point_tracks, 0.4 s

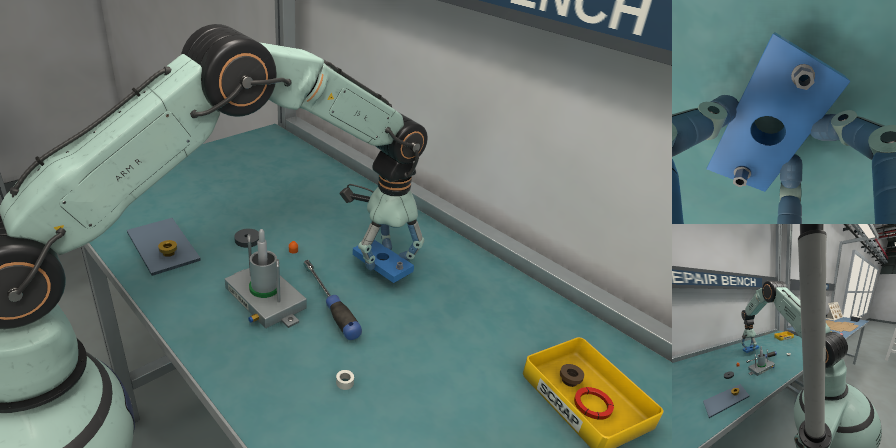R 102 59 1163, -3 83 55, 77 -34 55, 50, tips 0 -45 147, 20 19 144, -20 19 144. Base. Camera 1591, 3 -83 -55
0: (392.0, 201.0, 1.097)
1: (373.8, 260.1, 1.144)
2: (399.7, 247.0, 1.183)
3: (0.000, -0.045, 0.147)
4: (0.020, 0.019, 0.144)
5: (-0.020, 0.019, 0.144)
base: (0.000, 0.000, 0.000)

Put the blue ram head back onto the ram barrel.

0: (374.2, 177.6, 1.055)
1: (359.0, 238.6, 1.106)
2: (380.7, 228.4, 1.136)
3: (0.000, -0.018, 0.140)
4: (0.022, 0.000, 0.141)
5: (-0.022, -0.001, 0.141)
